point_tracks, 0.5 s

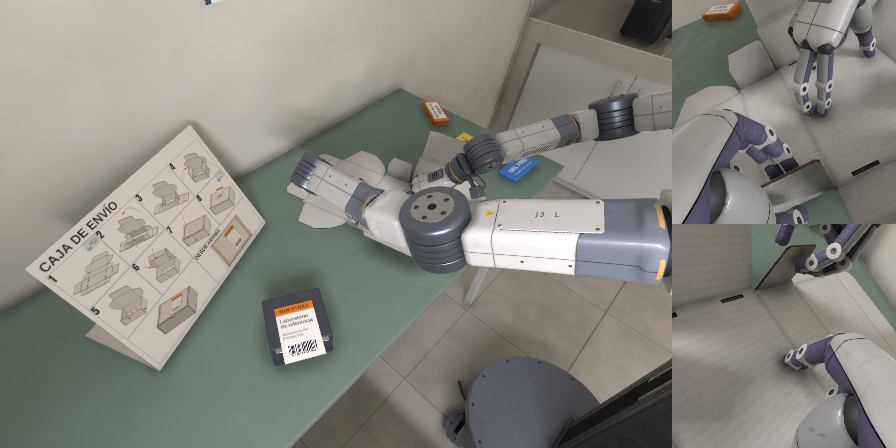R 224 -30 1031, -3 66 75, -99 -10 5, 96, tips 15 -15 122, 24 105 125, 7 113 124, -10 40 66, -21 39 59. L 58 -21 963, 21 74 64, -52 64 -57, 26, tips 15 -26 124, 24 -67 125, 6 -68 125, -10 -40 66, -21 -39 59. Base. Camera 764, 0 -66 -75
0: (429.5, 177.8, 0.941)
1: (442.2, 213.9, 1.028)
2: (397.9, 209.6, 1.034)
3: (0.015, -0.015, 0.122)
4: (0.024, 0.105, 0.125)
5: (0.007, 0.113, 0.124)
6: (-0.010, 0.040, 0.066)
7: (-0.021, 0.039, 0.059)
10: (349.5, 174.4, 0.886)
11: (353.9, 220.2, 0.950)
12: (363.0, 208.5, 0.976)
13: (0.015, -0.026, 0.124)
14: (0.024, -0.067, 0.125)
15: (0.006, -0.068, 0.125)
16: (-0.010, -0.040, 0.066)
17: (-0.021, -0.039, 0.059)
base: (0.000, 0.000, 0.000)

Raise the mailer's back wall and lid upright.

0: (429.0, 184.5, 0.959)
1: (441.6, 219.4, 1.045)
2: (398.9, 215.4, 1.052)
3: (0.021, 0.006, 0.127)
4: (0.024, 0.107, 0.124)
5: (0.006, 0.091, 0.128)
10: (347.4, 174.5, 0.892)
11: (352.7, 219.3, 0.957)
12: (360.6, 209.1, 0.980)
13: (0.015, -0.030, 0.124)
14: (0.024, -0.063, 0.125)
15: (0.006, -0.063, 0.125)
